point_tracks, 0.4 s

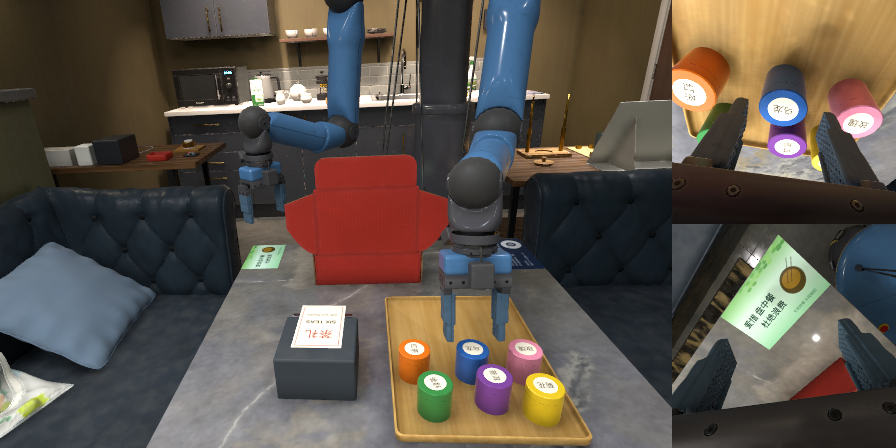R -179 -30 1052, 5 93 37, 67 -31 68, 94. L 208 162 628, 4 99 14, 100 -3 -6, 64. Base. Camera 1226, -5 -93 -37
0: (258.8, 164.7, 1.008)
1: (246.3, 217.8, 1.013)
2: (281.5, 204.8, 1.091)
10: (473.2, 252.1, 0.611)
11: (500.7, 329.3, 0.626)
12: (444.6, 330.1, 0.631)
base: (0.000, 0.000, 0.000)

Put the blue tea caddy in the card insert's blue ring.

10: (471.9, 273.9, 0.621)
11: (499.0, 349.6, 0.635)
12: (443.7, 350.2, 0.639)
